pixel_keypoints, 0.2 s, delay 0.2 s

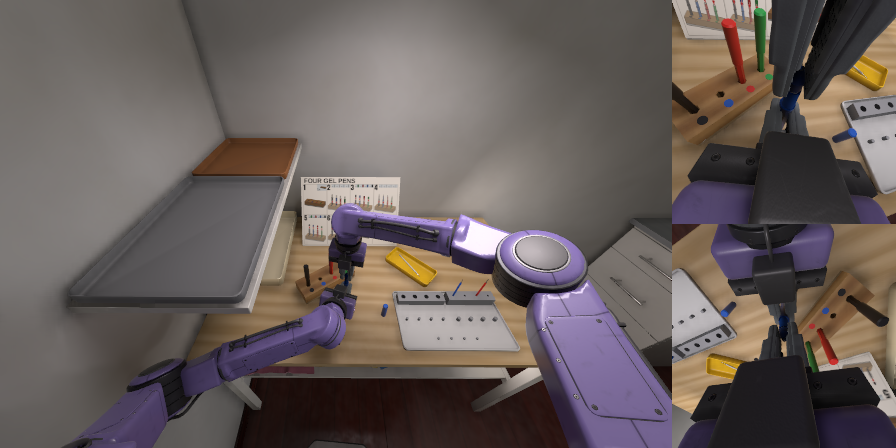R 32 150 667, 0 76 65, -97 -16 19, 12. L 32 204 714, 27 -16 95, 95 20 -24, 11. Base. Camera 1491, 0 -76 -65

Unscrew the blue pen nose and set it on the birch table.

R511532500512571512507577488 L499621500512595502506592498 B500500500
